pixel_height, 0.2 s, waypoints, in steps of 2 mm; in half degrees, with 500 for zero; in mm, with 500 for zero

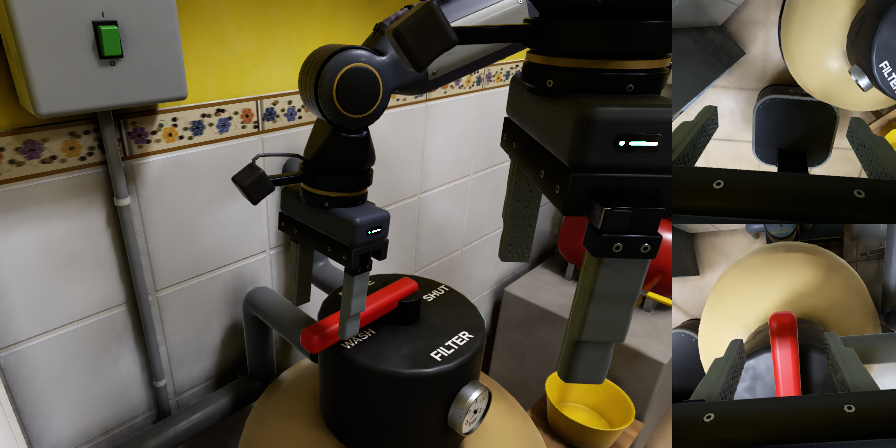R -13 287 407, -9 99 -8, -66 0 75, 66. L 125 157 241, 0 100 0, 7 0 100, 110. Camera 1203, 0 42 91, 100 0 0

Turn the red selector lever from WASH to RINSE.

R323327445500500500500
